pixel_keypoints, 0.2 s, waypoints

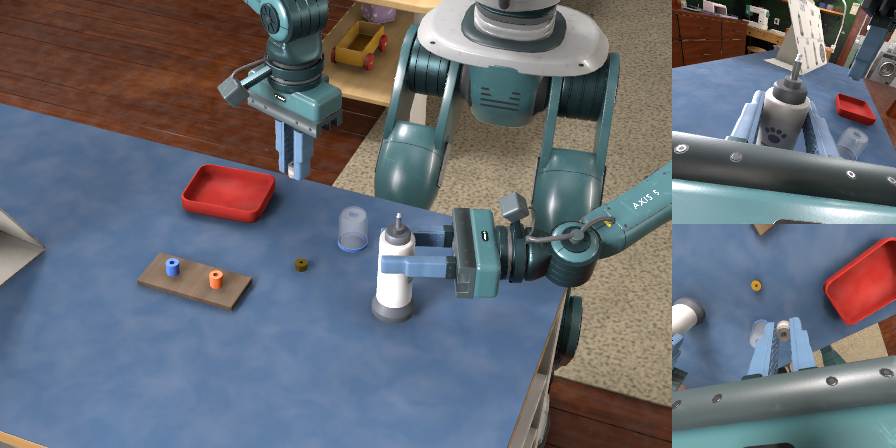R -51 -73 1376, -2 79 61, -76 -41 51, 14. L 64 31 1300, -100 -2 1, 2 -61 79, 40. Camera 913, 2 -79 -61

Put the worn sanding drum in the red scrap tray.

R429280530436408531425399526 L656541500553529488553547512
